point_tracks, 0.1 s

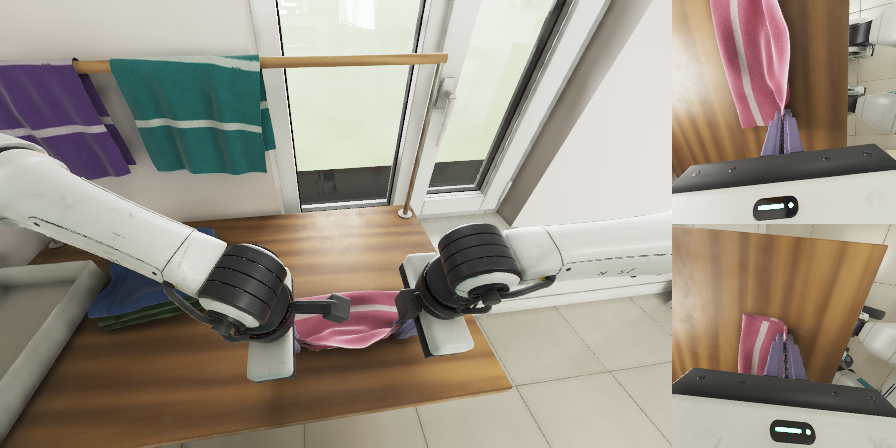R 119 191 461, -8 60 80, 12 80 -59, 4. L -76 209 441, 3 59 80, 13 80 -59, 3. Base. Head 0 42. Camera 467, 0 -74 -67
0: (424.8, 306.1, 0.365)
1: (398.9, 321.6, 0.468)
2: (402.5, 335.3, 0.454)
10: (276.4, 324.5, 0.345)
11: (291.3, 350.5, 0.435)
12: (291.0, 336.0, 0.448)
base: (0.000, 0.000, 0.000)
head: (0.000, 0.733)

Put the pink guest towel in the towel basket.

0: (427.1, 299.2, 0.358)
1: (400.7, 316.9, 0.460)
2: (403.6, 328.5, 0.448)
10: (274.5, 318.8, 0.338)
11: (290.1, 344.0, 0.430)
12: (289.9, 331.6, 0.441)
head: (-0.002, 0.733)
